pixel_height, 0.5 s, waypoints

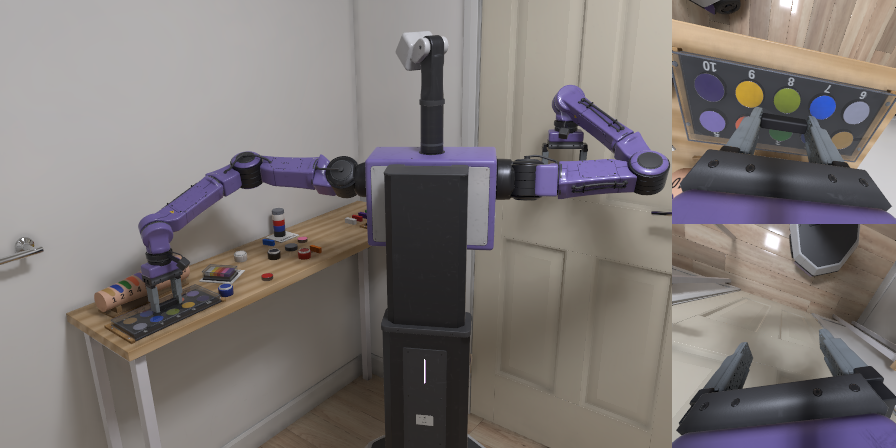R 659 477 1753, 0 100 0, -97 0 23, 94. L -499 719 1474, 0 100 0, -67 0 -74, 60. Base. Camera 756, -2 33 94, 100 5 0

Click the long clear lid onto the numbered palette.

R562170279 L166300041500500500491 B500500501
